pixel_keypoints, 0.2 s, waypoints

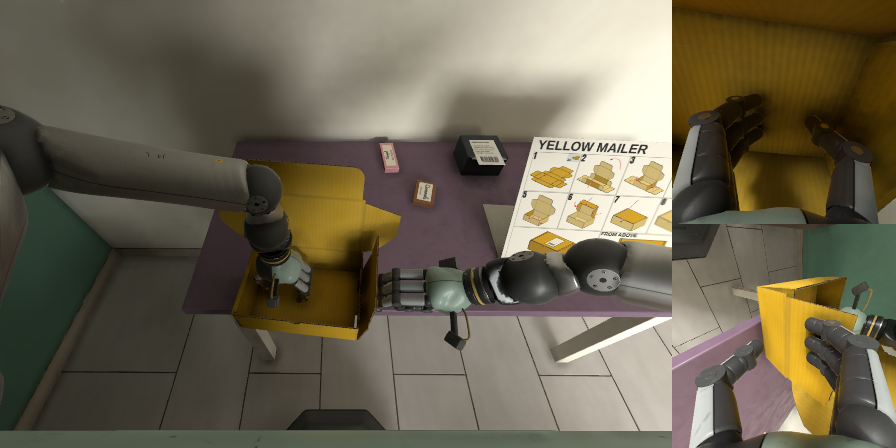R 108 146 580, -75 29 59, -65 -47 -59, 47, tips 0 -33 145, 23 32 147, 0 32 147, -23 35 147. L -115 147 697, 1 61 79, -100 -5 5, 48, tips 0 33 145, 23 -33 147, 0 -32 146, -23 -33 147. Base. Head 0 52. Camera 660, 0 -61 -79

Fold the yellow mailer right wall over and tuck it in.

R593590497547616502524597499t500500500i500500500m500500500r500501500 L440558513434595511466598510t500500501i500500500m500500500r500501499 B500500500
